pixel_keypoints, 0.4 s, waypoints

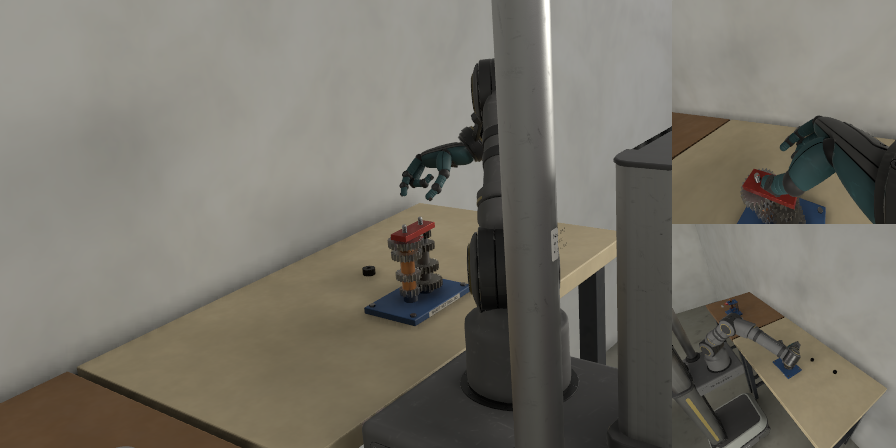R 139 -54 1504, -45 83 -34, -75 -14 65, 25, tips 13 13 104, 13 65 105, 5 36 62. Base. Camera 624, -11 -94 -31

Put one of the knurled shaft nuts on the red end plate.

R608368500592454499568449501t500500500i500500500m500500500 B492443500
